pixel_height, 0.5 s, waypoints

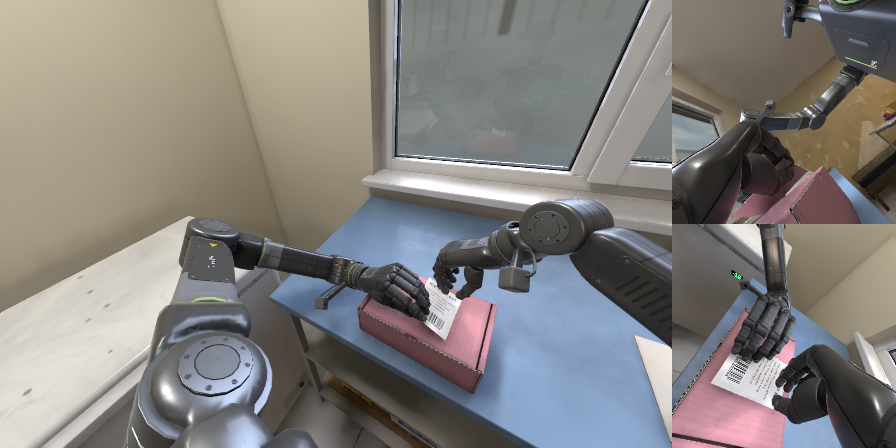R 190 396 316, 3 100 2, -69 1 73, 10, tips 15 34 124, 21 60 126, 4 59 125, -13 60 122, -27 62 110. L 112 406 276, 73 36 -59, -20 93 32, 0, tips 15 -41 124, 21 -53 125, 4 -50 125, -12 -47 121, -28 -49 109. Base. Head 54 29. Camera 518, -6 55 83, 99 12 0

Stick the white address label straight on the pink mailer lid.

R443298094501500500500t500499500i500500500m500500500l500499500 L418313110501500502501t500493497i500505498m500503499r500501500 B500500500 E500500
